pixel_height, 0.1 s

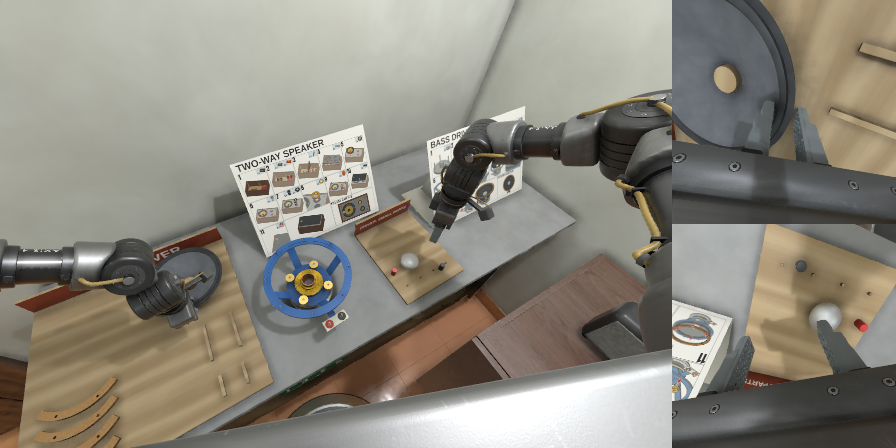R 290 630 472, 0 100 0, -50 0 -87, 70. L -379 704 277, -16 95 27, 48 31 -82, 22. Base. Camera 763, 0 79 61, 100 0 0

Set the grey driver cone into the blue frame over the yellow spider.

R437228132 L190305058500500500496 B500500500
